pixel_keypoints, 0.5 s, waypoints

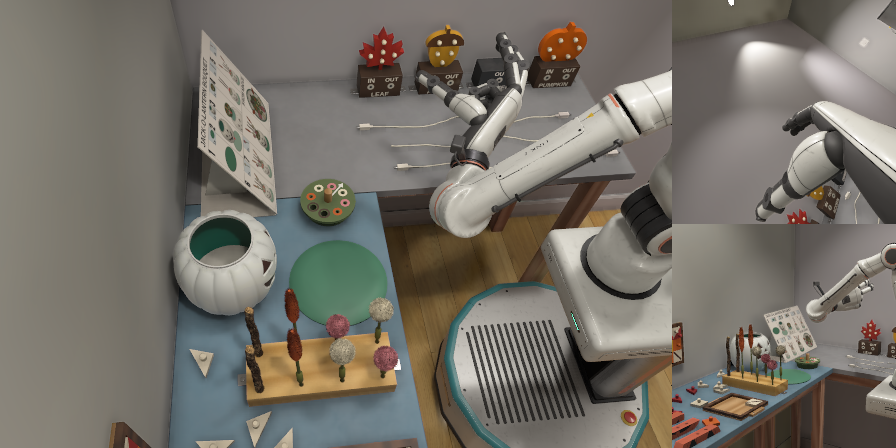R 238 -300 978, -36 -83 42, 92 -39 1, 136, tips 21 -15 175, 33 145 178, 9 148 178, -14 57 97, -30 55 87. Base. Camera 1057, 3 -59 -81

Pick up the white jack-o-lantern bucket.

R643327469572307481621236470t500517501i501476501m500476500r500500497l500500498
